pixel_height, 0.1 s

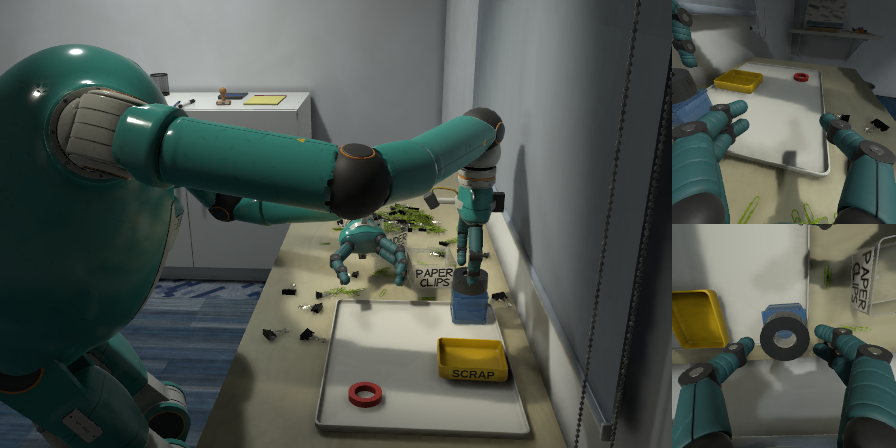R 221 459 1000, -1 100 -1, 11 1 99, 66, tips 0 -42 146, 12 41 147, -12 41 147. L 56 489 1037, 11 25 -96, -99 0 -12, 80, tips 0 49 145, 12 -48 147, -12 -48 147. Base. Camera 558, -1 35 94, 100 2 0

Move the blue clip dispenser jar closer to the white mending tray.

R469274084500500500483t500509499i500493500m500493500 L371275069500500500501t500500500i500500500m500500500
